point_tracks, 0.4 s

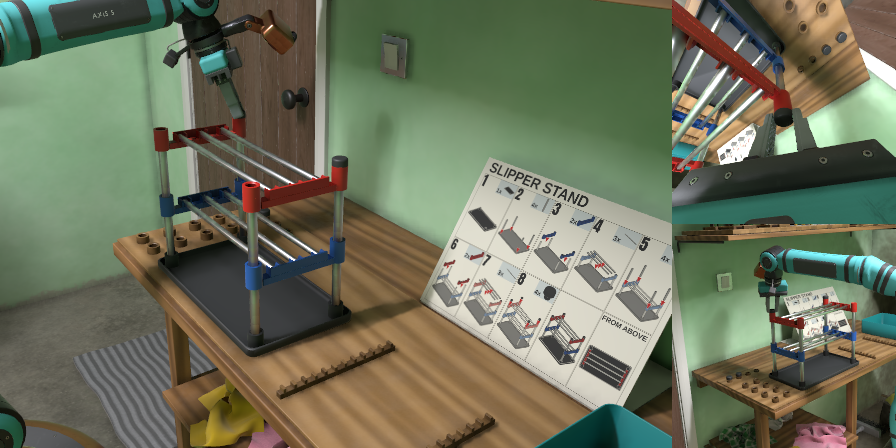R -196 -227 1341, 32 84 43, -10 -42 90, 24. Base. Camera 671, 2 -91 -41
0: (211.4, 50.8, 1.289)
1: (235.4, 111.6, 1.321)
2: (236.2, 105.6, 1.361)
base: (0.000, 0.000, 0.000)

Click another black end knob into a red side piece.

0: (212.9, 51.1, 1.291)
1: (236.1, 113.6, 1.311)
2: (237.4, 104.4, 1.374)
